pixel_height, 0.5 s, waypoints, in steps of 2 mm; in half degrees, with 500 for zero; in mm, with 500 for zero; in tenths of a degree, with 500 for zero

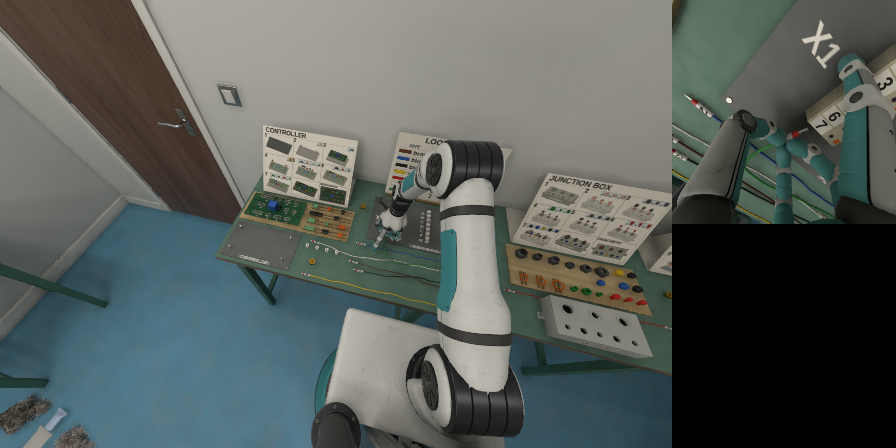R 219 887 532, -7 99 -7, 92 3 -39, 5, tips 0 -9 133, 93 -31 143, 6 9 134, -7 9 133, -93 -30 143. Base. Camera 1760, 0 83 55, 100 0 0

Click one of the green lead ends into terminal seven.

R387231437500500500495t500508493i500500500m494492493r505493494l500500500 B500501500
